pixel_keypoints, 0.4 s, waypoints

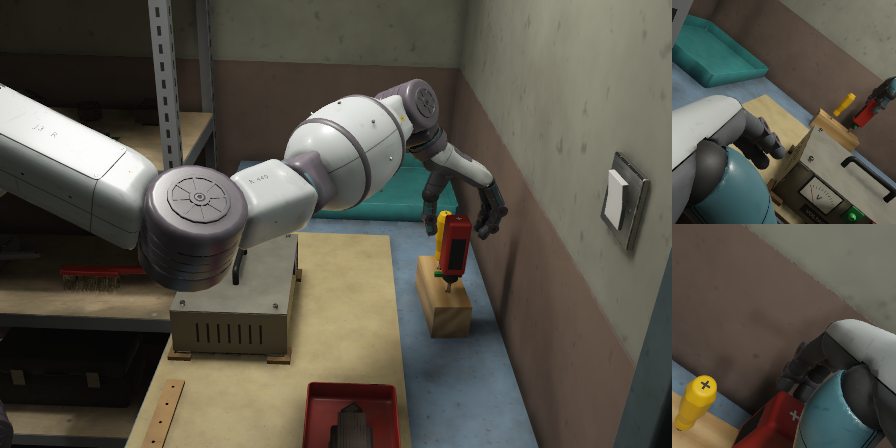R 218 4 1195, -3 89 46, 100 0 7, 70, tips 21 13 153, 33 103 155, 9 103 155. L -412 -21 1370, 54 70 -47, -80 25 -55, 105, tips 21 5 153, 30 -121 155, 6 -121 154. Base. Camera 1549, 3 -89 -45

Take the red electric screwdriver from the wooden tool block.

R622460525590549524641547523t500501500i500500500m500500500 L278426500t500500500m500500500 B500500500
